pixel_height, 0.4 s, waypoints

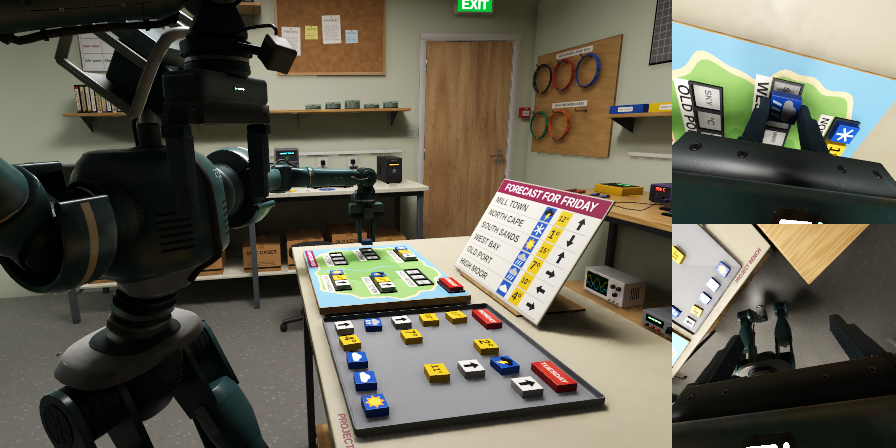R -117 66 455, 0 100 0, -40 0 -92, 110. L 95 367 1412, 1 100 -1, 99 -1 16, 35. Base. Camera 433, 0 22 98, 100 2 0

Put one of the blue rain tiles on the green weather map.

R227194366 L365240057501500500492
